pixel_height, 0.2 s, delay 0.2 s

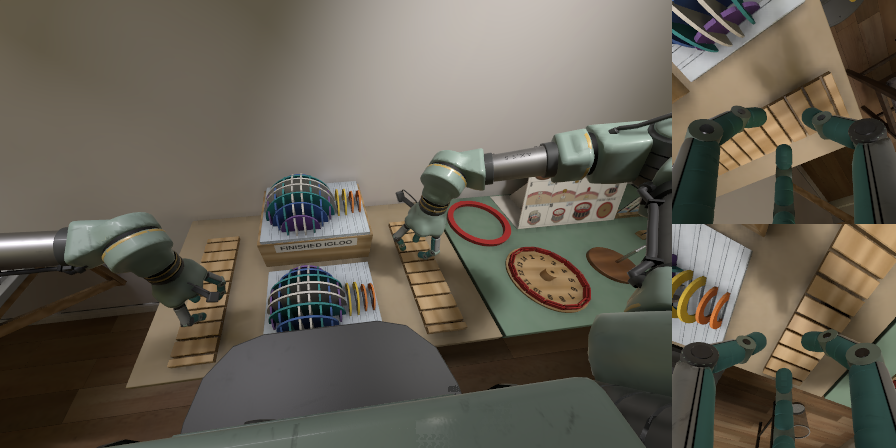R 212 501 356, -1 100 0, 100 1 5, 40, tips 0 -28 146, 24 14 146, -24 14 146. L -305 511 203, 1 100 0, 11 0 -99, 40, tips 0 28 147, 24 -14 147, -24 -14 147. Base. Camera 684, 0 75 66, 100 0 0

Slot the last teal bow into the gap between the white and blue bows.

R414247172500500499499i499500500m500500500 L203302172t500500500i500500500m500500501 B500500500
